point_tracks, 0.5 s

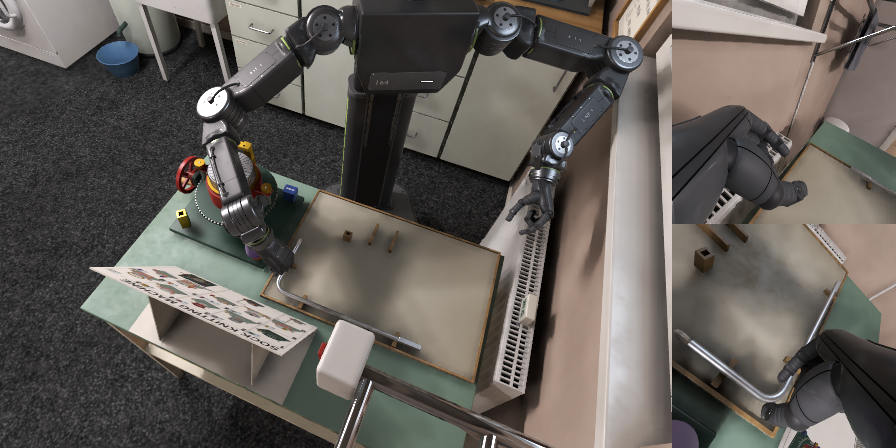R -145 97 987, -24 45 86, 89 46 1, 15, tips 13 20 105, 13 59 105, 5 36 63, -8 34 56, -18 33 51. L 420 1 928, -74 63 24, -49 -74 47, 18, tips 13 -18 105, 13 -61 105, 5 -36 62, -8 -34 56, -18 -33 50. Base. Camera 981, 4 -55 -83
0: (282.5, 242.2, 0.884)
1: (270.0, 259.1, 0.987)
2: (282.5, 265.5, 0.987)
3: (0.013, 0.020, 0.105)
4: (0.013, 0.059, 0.105)
5: (0.005, 0.036, 0.063)
6: (-0.008, 0.034, 0.056)
7: (-0.018, 0.033, 0.051)
10: (561.1, 189.6, 0.900)
11: (510.5, 217.5, 0.937)
12: (521.9, 229.5, 0.920)
13: (0.013, -0.018, 0.105)
14: (0.013, -0.061, 0.105)
15: (0.005, -0.036, 0.062)
16: (-0.008, -0.034, 0.056)
17: (-0.018, -0.033, 0.050)
base: (0.000, 0.000, 0.000)

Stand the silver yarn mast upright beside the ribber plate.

0: (287.5, 254.3, 0.916)
1: (271.7, 268.1, 1.017)
2: (283.8, 274.6, 1.019)
3: (0.013, 0.021, 0.105)
4: (0.013, 0.058, 0.105)
7: (-0.018, 0.033, 0.050)
10: (561.1, 189.5, 0.900)
11: (510.4, 217.4, 0.937)
12: (521.8, 229.4, 0.920)
